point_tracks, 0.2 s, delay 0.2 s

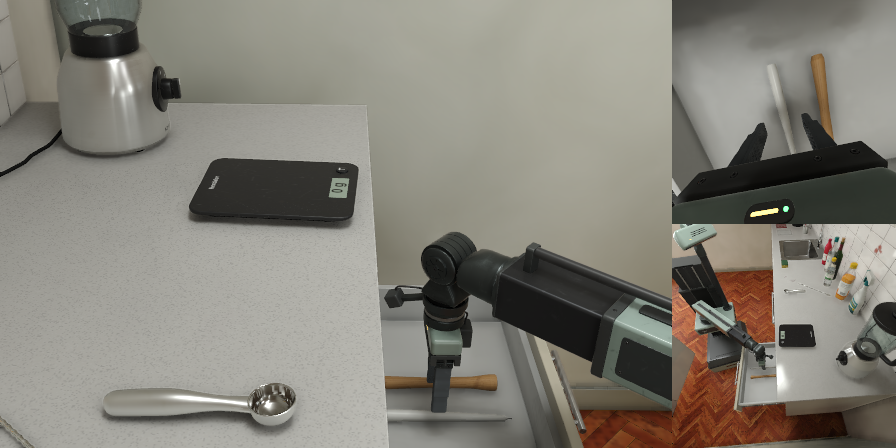R 167 275 1291, -1 87 49, 1 -49 87, 60. Camera 1418, 1 -87 -49
0: (441.3, 330.9, 1.232)
1: (438.3, 406.0, 1.256)
2: (433.2, 373.1, 1.326)

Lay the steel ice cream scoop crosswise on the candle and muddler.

0: (442.4, 318.7, 1.221)
1: (439.3, 394.7, 1.245)
2: (434.1, 362.1, 1.315)
